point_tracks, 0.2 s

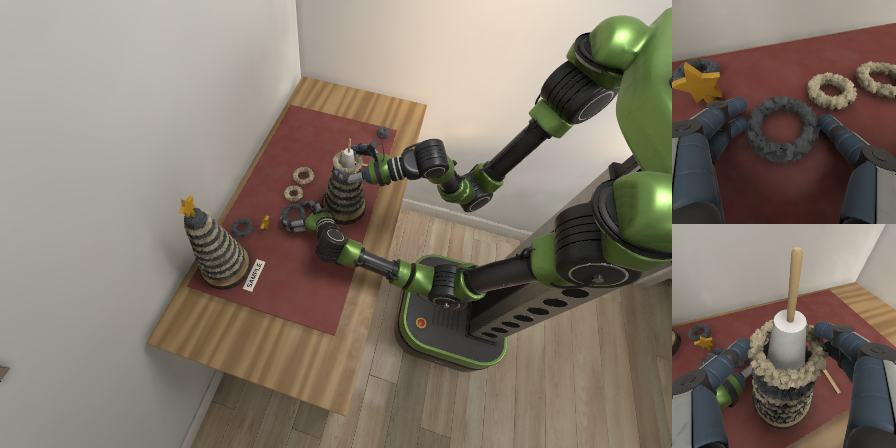R 35 -175 920, -68 -31 66, 62 -72 31, 71, tips 0 -44 145, 12 39 147, -12 49 147. L -137 -38 1085, -74 -24 62, 62 -61 50, 75, tips 0 46 145, 12 -46 147, -12 -46 147. Base. Camera 1771, 3 -50 -86
0: (380.4, 169.1, 0.841)
1: (337.2, 171.5, 0.906)
2: (357.0, 150.0, 0.934)
3: (0.000, -0.044, 0.145)
4: (0.012, 0.039, 0.147)
5: (-0.012, 0.049, 0.147)
10: (319.5, 220.2, 1.011)
11: (303.1, 203.3, 1.109)
12: (283.7, 220.3, 1.062)
13: (0.000, 0.046, 0.145)
14: (0.012, -0.046, 0.147)
15: (-0.012, -0.046, 0.147)
base: (0.000, 0.000, 0.000)

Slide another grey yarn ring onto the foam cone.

0: (378.8, 175.9, 0.866)
1: (338.5, 176.1, 0.933)
2: (354.7, 158.3, 0.957)
3: (0.000, -0.039, 0.145)
5: (-0.012, 0.039, 0.146)
10: (319.4, 220.4, 1.012)
11: (302.0, 204.5, 1.108)
12: (284.8, 219.5, 1.066)
13: (0.000, 0.041, 0.145)
14: (0.012, -0.041, 0.147)
15: (-0.012, -0.041, 0.147)
